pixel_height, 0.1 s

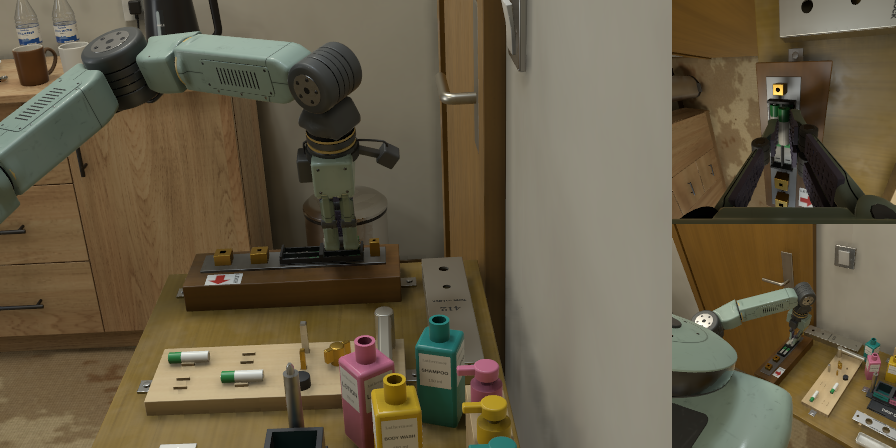R -32 523 1125, 1 97 25, -4 25 -97, 13. Base. Camera 610, -3 41 91, 100 8 0

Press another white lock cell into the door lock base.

R340233086500500500495 B500500500
